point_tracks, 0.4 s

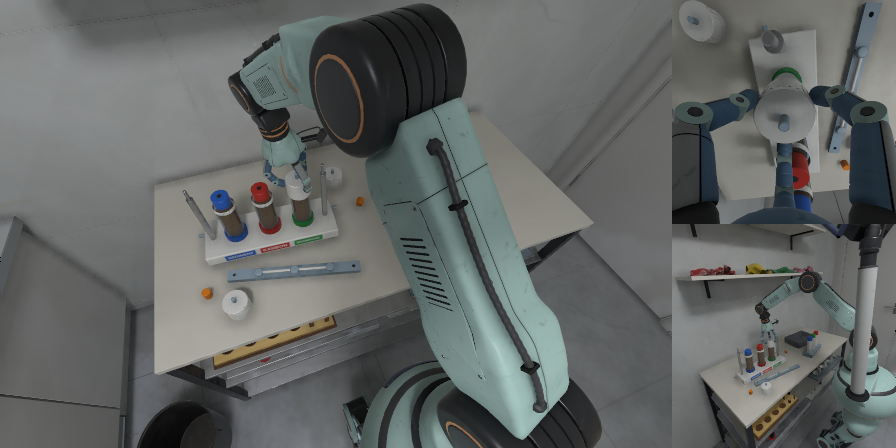R -97 -111 739, 17 52 84, -37 82 -43, 57, tips 0 -36 147, 34 17 148, -30 18 145. Base. Head -19 55. Camera 747, 0 -57 -82
0: (280.0, 141.8, 0.638)
1: (302.1, 166.6, 0.756)
2: (288.8, 190.1, 0.722)
3: (0.000, -0.036, 0.147)
4: (0.034, 0.017, 0.148)
5: (-0.030, 0.018, 0.145)
base: (0.000, 0.000, 0.000)
head: (-0.333, 0.961)

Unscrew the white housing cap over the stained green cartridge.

0: (279.2, 142.3, 0.639)
1: (307.4, 166.3, 0.754)
2: (282.8, 191.5, 0.725)
3: (0.000, -0.046, 0.147)
4: (0.039, 0.021, 0.147)
5: (-0.037, 0.022, 0.147)
